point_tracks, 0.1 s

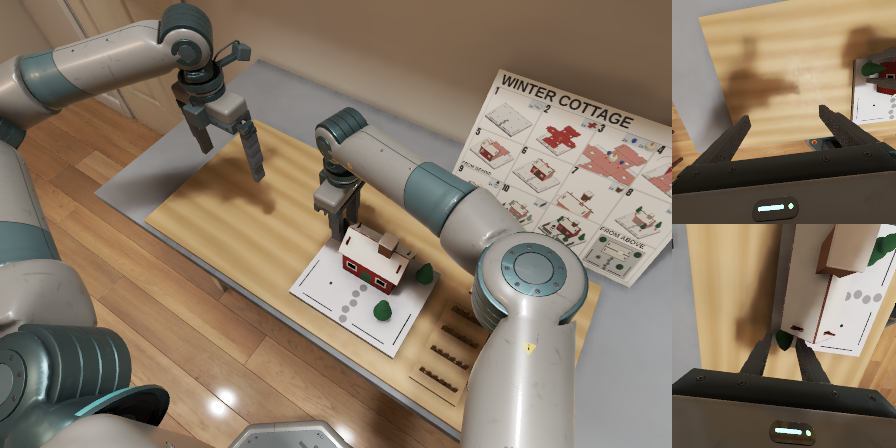R 19 4 825, 3 54 84, -55 71 -44, 45. L -208 -128 782, 3 54 84, 83 45 -32, 128. Base. Camera 759, -2 -54 -84
0: (343.3, 190.0, 0.725)
1: (352.2, 214.3, 0.840)
2: (335.5, 236.1, 0.811)
10: (213.6, 111.8, 0.681)
11: (259.4, 174.0, 0.758)
12: (204.1, 144.3, 0.805)
base: (0.000, 0.000, 0.000)

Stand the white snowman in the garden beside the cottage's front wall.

0: (344.3, 166.0, 0.666)
1: (353.6, 195.7, 0.781)
2: (335.9, 218.6, 0.752)
10: (213.5, 111.8, 0.681)
11: (259.3, 174.1, 0.758)
12: (203.9, 144.3, 0.805)
